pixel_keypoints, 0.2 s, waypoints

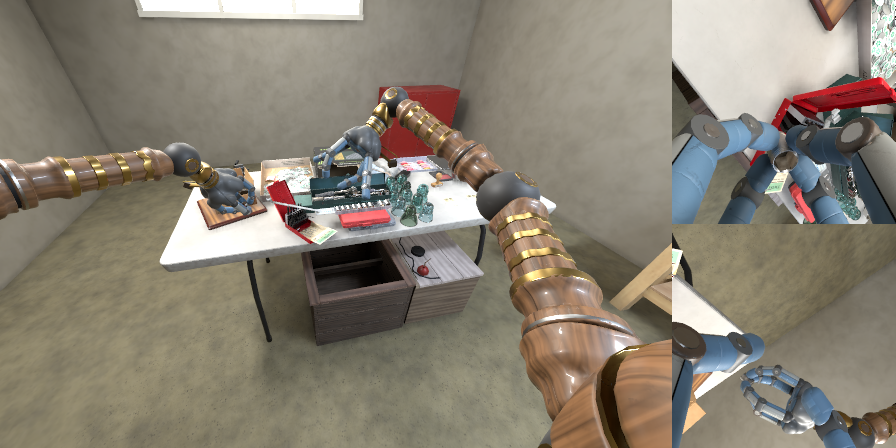R -3 -138 766, -62 78 12, -59 -37 -72, 52, tips 0 -35 179, 144 0 159, 0 36 179, -144 0 159. L -320 -69 875, 20 31 93, -60 -71 37, 17, tips 0 16 178, 19 0 177, 0 -21 178, -18 0 177. Camera 671, 0 -80 -60

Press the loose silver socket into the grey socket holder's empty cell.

R523385500506441504490422496t500500500i502500498m500500500r498500498 L397450472421465470424472475t500491495i490500494m501514492r510500495
